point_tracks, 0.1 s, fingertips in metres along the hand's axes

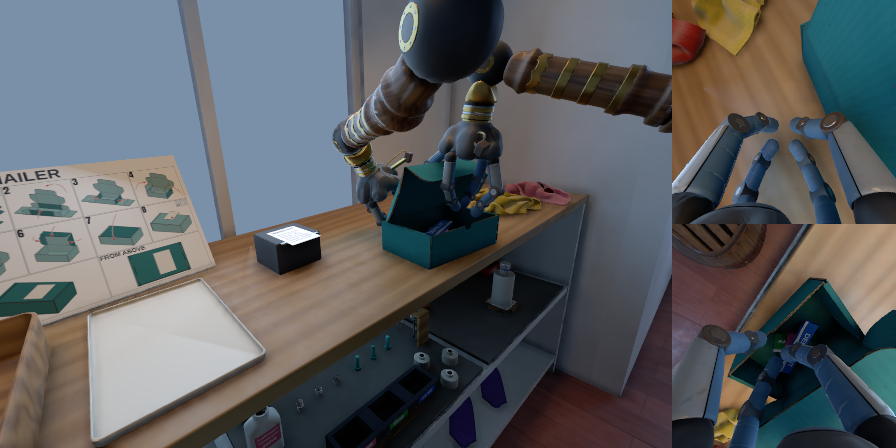R 281 -50 705, -3 90 43, -53 -38 76, 134, tips 0 -47 179, 11 -4 178, 0 107 174, -12 -4 179. L 177 -18 893, 52 69 51, 74 -7 -67, 30, tips 0 25 179, 24 0 179, 0 -25 179, -25 0 178. Base. Camera 305, -6 -95 -30
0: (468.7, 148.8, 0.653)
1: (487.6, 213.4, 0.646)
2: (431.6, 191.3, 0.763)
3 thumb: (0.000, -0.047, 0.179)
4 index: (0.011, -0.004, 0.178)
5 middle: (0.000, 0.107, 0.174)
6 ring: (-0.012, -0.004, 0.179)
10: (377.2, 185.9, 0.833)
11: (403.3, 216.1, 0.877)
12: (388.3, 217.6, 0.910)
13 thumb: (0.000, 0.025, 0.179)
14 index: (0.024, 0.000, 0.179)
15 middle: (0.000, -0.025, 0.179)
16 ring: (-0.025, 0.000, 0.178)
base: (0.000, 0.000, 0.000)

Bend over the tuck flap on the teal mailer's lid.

0: (468.3, 156.2, 0.658)
1: (488.0, 218.2, 0.650)
2: (436.1, 200.8, 0.759)
3 thumb: (0.000, -0.046, 0.178)
4 index: (0.012, -0.002, 0.178)
5 middle: (0.000, 0.093, 0.178)
6 ring: (-0.011, -0.005, 0.179)
10: (377.3, 185.7, 0.833)
11: (403.3, 216.0, 0.877)
12: (388.4, 217.4, 0.910)
